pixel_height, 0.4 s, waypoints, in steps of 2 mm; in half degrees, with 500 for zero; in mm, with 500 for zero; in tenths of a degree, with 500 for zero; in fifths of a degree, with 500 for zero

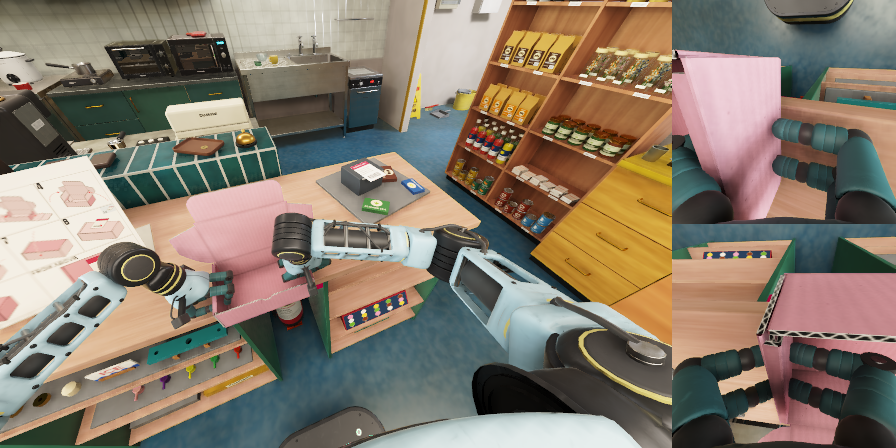R -78 496 338, -1 93 36, -93 13 -35, 3, tips 19 -10 107, 19 9 106, -19 9 105, -19 -10 107. L -281 525 254, 33 94 14, -87 35 -35, 8, tips 18 -2 106, 19 -26 110, -19 -26 111, -19 -2 104. Base. Head -20 45. Camera 1386, 0 71 71, 100 0 0

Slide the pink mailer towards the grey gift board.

R306267441500500499497t500508495i500487491m500487491r500514489 L221299435490500524521t500516502i500495504m500494506r500518504 B500500500
